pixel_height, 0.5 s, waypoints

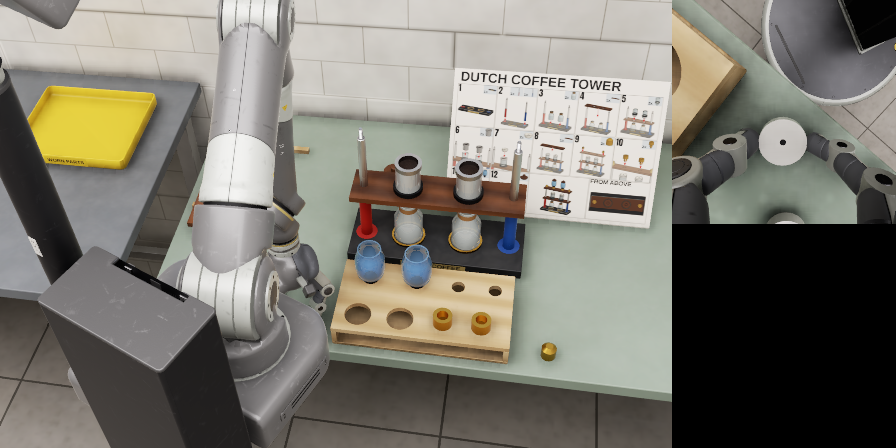R -169 1426 1069, 5 98 -17, -90 -3 -44, 42, tips 0 -35 176, 30 124 157, 0 31 178, -30 121 160. Base. Camera 1451, -5 74 68, 100 7 0

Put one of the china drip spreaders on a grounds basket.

R298307056500500501483t500511497i500488509m500484495r500490508 B500500500
